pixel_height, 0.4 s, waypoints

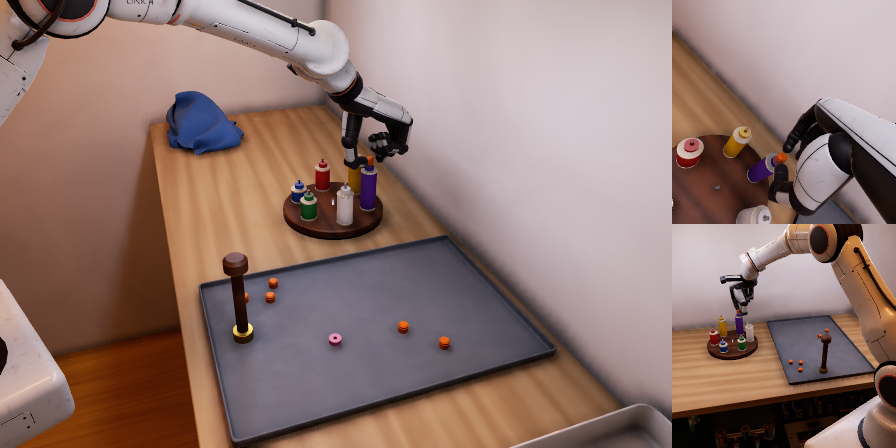R 80 476 993, 3 100 2, 83 -3 56, 9, tips 25 44 155, 25 89 157, 9 60 102, -14 59 91, -30 55 83. Base. Camera 603, 0 53 85, 100 -1 0

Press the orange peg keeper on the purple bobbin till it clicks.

R374156143500500500501t500500500i500500500m500502503r500499502l500500502 B500500500
